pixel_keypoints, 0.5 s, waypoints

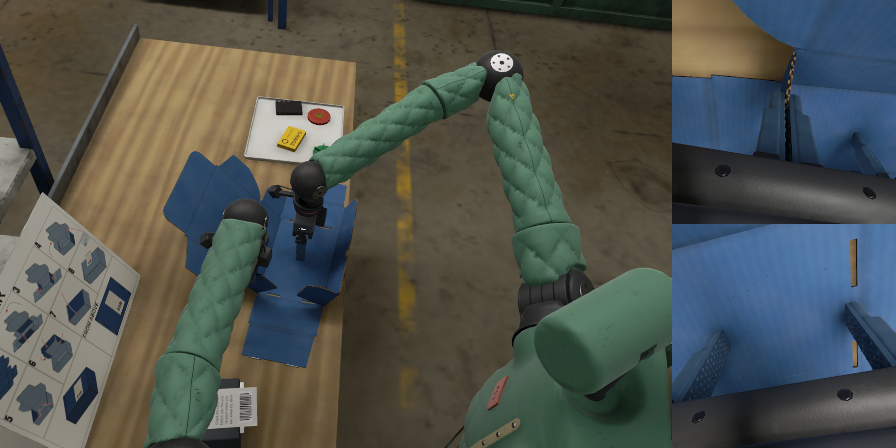R -78 37 1456, -10 64 76, 16 -75 64, 100. L -186 114 1296, -6 58 81, 27 -78 57, 2. Base. Camera 2019, 10 -64 -76

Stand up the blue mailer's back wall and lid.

R471476504462553502473495505 L463551525436579510434587512 B500500500
